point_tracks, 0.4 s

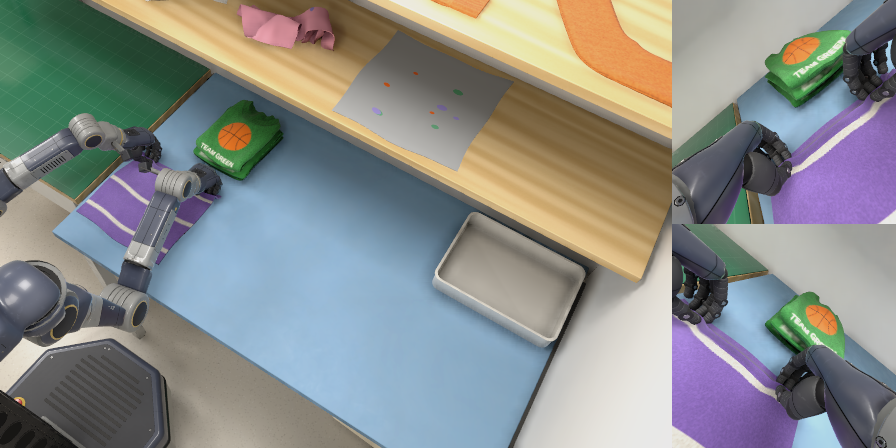R -371 -88 1675, -13 47 87, 41 -78 48, 0, tips 17 45 120, 21 61 125, 4 60 123, -12 59 121, -28 61 109. L -516 -175 1718, 2 55 83, -65 64 -41, 0, tips 16 -45 120, 21 -61 124, 4 -59 123, -12 -58 121, -28 -61 109. Base. Camera 2224, 6 -51 -86
0: (195.0, 166.1, 1.570)
1: (196.0, 193.2, 1.670)
2: (199.9, 187.6, 1.680)
3: (0.017, 0.045, 0.120)
4: (0.021, 0.061, 0.125)
5: (0.004, 0.060, 0.123)
6: (-0.012, 0.059, 0.121)
7: (-0.028, 0.061, 0.109)
10: (136.9, 130.9, 1.618)
11: (146.4, 162.3, 1.714)
12: (152.0, 158.0, 1.722)
13: (0.016, -0.045, 0.120)
14: (0.021, -0.061, 0.124)
15: (0.004, -0.059, 0.123)
16: (-0.012, -0.058, 0.121)
17: (-0.028, -0.061, 0.109)
base: (0.000, 0.000, 0.000)

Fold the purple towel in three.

0: (194.8, 168.1, 1.572)
1: (195.6, 195.4, 1.672)
2: (199.4, 189.8, 1.682)
3: (0.020, 0.068, 0.108)
4: (0.020, 0.041, 0.117)
5: (0.005, 0.050, 0.121)
6: (-0.012, 0.056, 0.121)
7: (-0.028, 0.058, 0.109)
10: (136.0, 133.0, 1.621)
11: (145.1, 164.5, 1.716)
12: (150.7, 160.3, 1.725)
13: (0.019, -0.068, 0.108)
14: (0.020, -0.041, 0.117)
15: (0.004, -0.051, 0.121)
16: (-0.012, -0.055, 0.121)
17: (-0.028, -0.058, 0.109)
